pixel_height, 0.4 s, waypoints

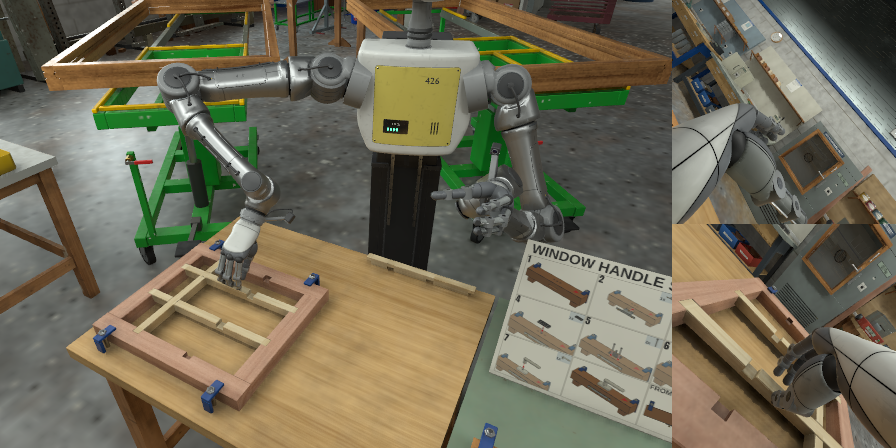R -251 761 886, -19 98 -5, -37 -11 -92, 19, tips 16 37 135, 28 73 136, 7 71 138, -11 78 131. L 217 417 688, -91 -16 -39, -41 14 90, 104, tips 9 10 133, 25 -112 135, 6 -113 135, -11 -113 131. Base. Camera 821, 0 56 83, 100 0 0

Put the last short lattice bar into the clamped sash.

R272264094498502491517t498488499i497507499m499506497r500510500 L458202403500500500500 B500500500
